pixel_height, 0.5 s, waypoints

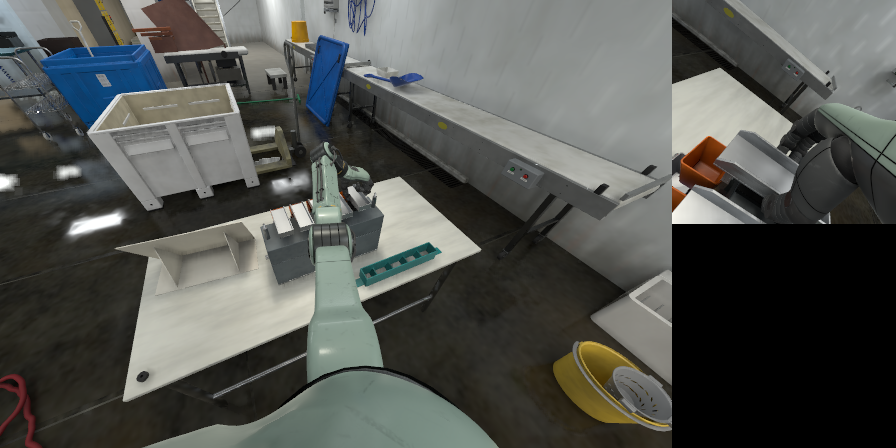R 84 586 759, 9 99 4, 91 -10 41, 51, tips 20 21 149, 31 91 150, 8 91 150, -14 52 67. Base. Head 21 45. Camera 881, 0 71 71, 100 0 0

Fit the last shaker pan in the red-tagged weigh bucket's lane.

R355195284500499500486t501519497i498490498m500491498r500499500 B500500500 E500500
